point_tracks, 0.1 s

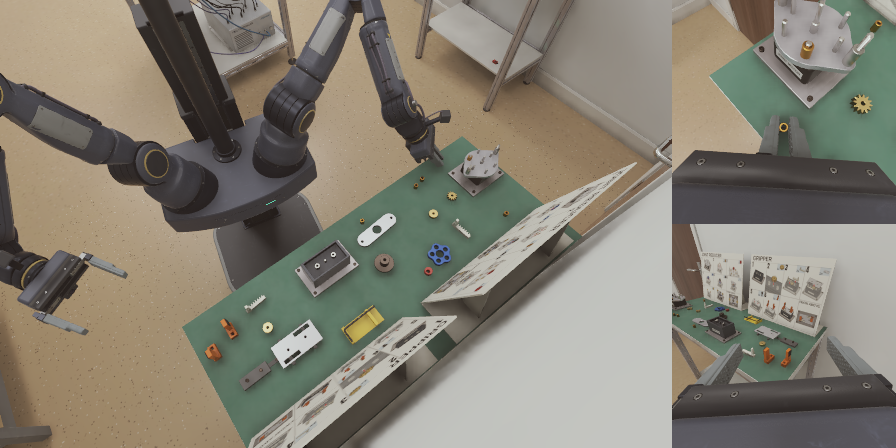R -455 147 708, 93 37 -1, -32 80 -51, 110. L 297 -185 1057, 63 44 64, -17 88 -44, 11. Base. Camera 890, -4 -45 -89
0: (42.6, 276.5, 0.709)
1: (120.6, 270.2, 0.741)
2: (77.0, 331.1, 0.675)
10: (417.7, 134.3, 0.980)
11: (437.5, 163.5, 1.050)
12: (438.0, 154.7, 1.064)
base: (0.000, 0.000, 0.000)

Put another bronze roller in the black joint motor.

0: (42.6, 276.6, 0.709)
1: (120.6, 270.3, 0.741)
2: (77.0, 331.2, 0.675)
10: (417.9, 134.3, 0.980)
11: (437.8, 161.9, 1.052)
12: (438.1, 156.3, 1.061)
